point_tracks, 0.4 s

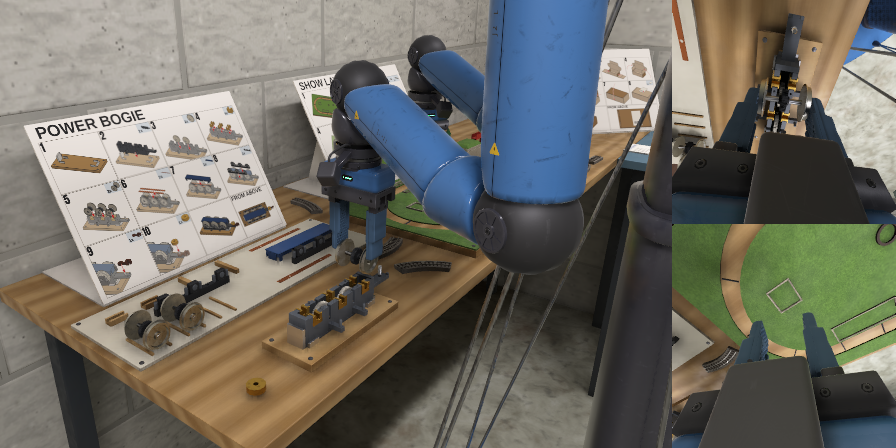R 180 -128 1231, 0 93 37, 88 -18 44, 40. L 31 29 850, 0 93 38, 78 24 -57, 51. Base. Camera 460, 0 -93 -37
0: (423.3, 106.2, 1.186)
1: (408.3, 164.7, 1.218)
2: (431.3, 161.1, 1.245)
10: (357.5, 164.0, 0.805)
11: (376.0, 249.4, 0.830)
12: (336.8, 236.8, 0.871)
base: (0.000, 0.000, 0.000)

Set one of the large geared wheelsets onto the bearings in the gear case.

0: (423.3, 106.3, 1.187)
1: (408.3, 164.8, 1.218)
2: (431.3, 161.2, 1.245)
10: (358.4, 184.9, 0.816)
11: (374.0, 267.5, 0.844)
12: (340.6, 256.0, 0.880)
